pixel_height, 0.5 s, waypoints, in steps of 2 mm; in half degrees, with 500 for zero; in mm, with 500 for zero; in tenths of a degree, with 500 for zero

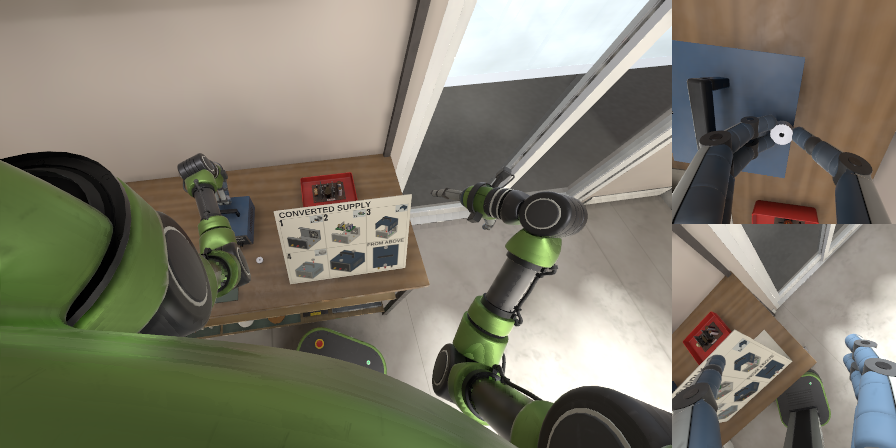R 315 585 345, 9 91 42, 86 14 -49, 126, tips 0 -75 146, 12 74 147, -12 74 147. L -408 855 550, 1 100 -7, -13 7 99, 16, tips 0 17 144, 12 -16 146, -12 -16 146. Base. Camera 1824, 0 89 46, 100 0 0

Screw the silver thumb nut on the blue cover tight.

R461207619i500500500m500500500 L225196485500633500484t500483492i500515494m500514494 B500500500
